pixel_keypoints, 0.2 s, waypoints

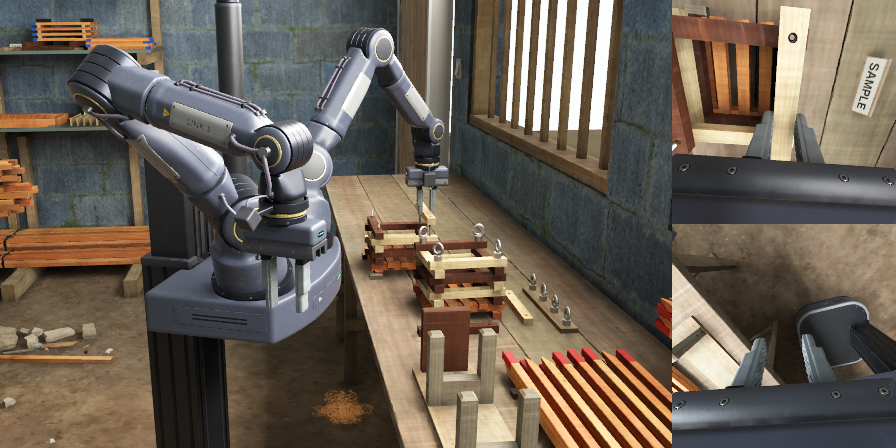R -71 111 1057, 1 96 27, -91 -10 40, 38. L 249 -37 2028, 1 96 27, 100 -3 7, 21. Base. Camera 670, -1 -96 -27

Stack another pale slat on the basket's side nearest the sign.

L589426503591489503584490503 B500500500
